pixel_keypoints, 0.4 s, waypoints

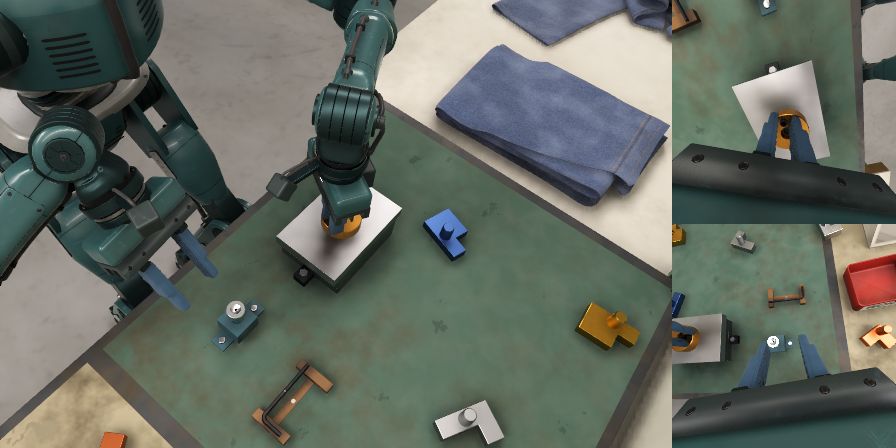R -168 70 646, 43 71 55, -52 70 -49, 40. L -4 -7 780, -7 54 84, -35 -80 49, 17. Base. Camera 746, 7 -54 -84

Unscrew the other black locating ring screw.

R292477500 L503412500504479500489505500
